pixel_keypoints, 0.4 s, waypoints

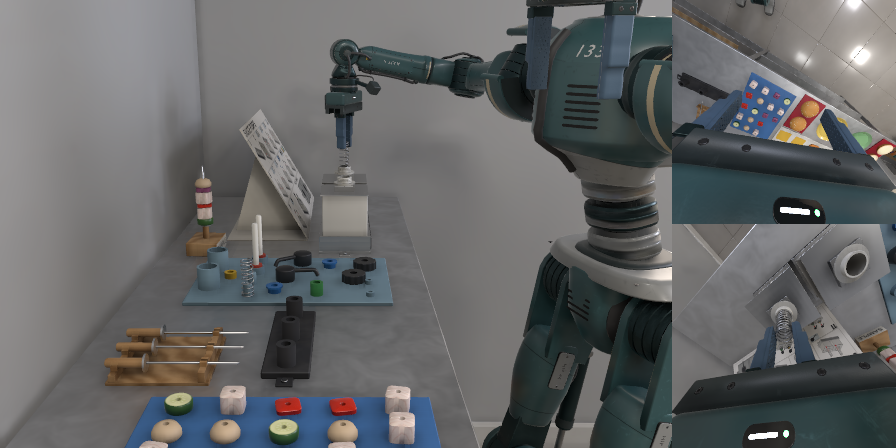R 20 -195 1609, 0 96 27, -42 25 -87, 23. L 234 -142 671, 0 96 27, 28 26 -92, 110. Base. Camera 1341, 0 -96 -27

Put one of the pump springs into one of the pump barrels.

R507319505511393503505395507 L743116500 B500500500
